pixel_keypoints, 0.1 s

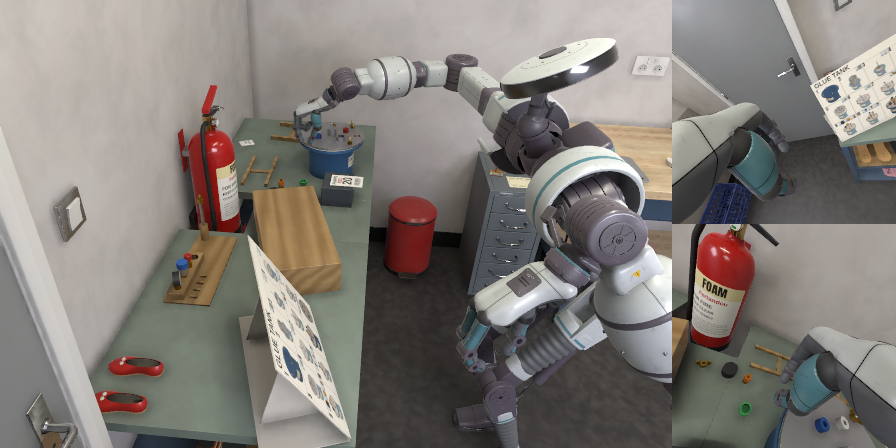R -108 -306 1900, -10 81 57, -94 -27 21, 4, tips 21 41 153, 24 75 154, 8 54 93. L 245 198 833, -3 83 56, 94 -16 29, 40, tips 21 -27 153, 30 -88 155, 6 -88 154. Base. Camera 1006, 3 -83 -56

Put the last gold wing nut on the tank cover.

R461338491462386491453383490t500499499i500500500m500500500 L669600500670678501636692499t500500500i500500500 B500500500
